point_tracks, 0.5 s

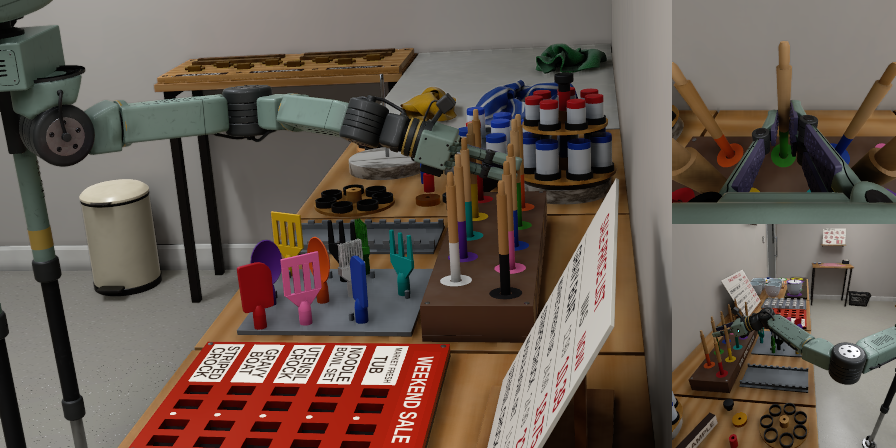R 279 -92 1811, 95 30 -11, -21 33 -92, 13. Base. Camera 655, -8 -95 -31
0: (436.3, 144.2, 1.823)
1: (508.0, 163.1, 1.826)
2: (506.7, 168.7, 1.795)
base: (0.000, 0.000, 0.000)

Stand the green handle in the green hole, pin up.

0: (436.9, 153.3, 1.829)
1: (508.2, 173.2, 1.825)
2: (507.4, 176.7, 1.807)
